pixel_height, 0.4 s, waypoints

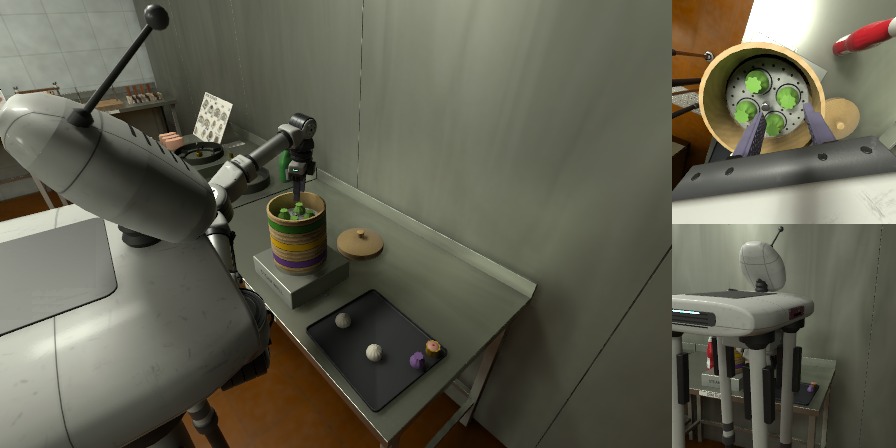R -125 542 1000, -11 99 2, 19 0 98, 53. Base. Camera 872, 0 56 83, 100 1 0

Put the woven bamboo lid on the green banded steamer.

R299192328500500501500 B569450500
